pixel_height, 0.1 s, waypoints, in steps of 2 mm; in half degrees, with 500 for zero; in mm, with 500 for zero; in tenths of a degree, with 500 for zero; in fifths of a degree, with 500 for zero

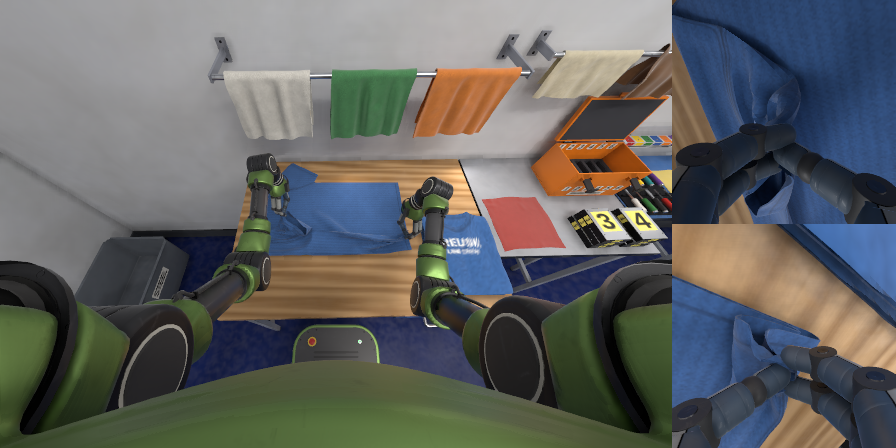R 286 804 410, 0 90 -43, 59 -35 -73, 0, tips 0 -4 141, 12 6 144, -12 6 144. L -215 769 494, 1 91 -41, 32 39 87, 0, tips 0 2 140, 12 -1 142, -12 -6 144. Base. Head 0 60. Camera 1677, 0 87 50, 100 0 0

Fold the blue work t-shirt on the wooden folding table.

R404234425488500499500t500522486i500481490m500482490 L285213426493500499500t500480486i500516491m500521489 B500500500 E504498
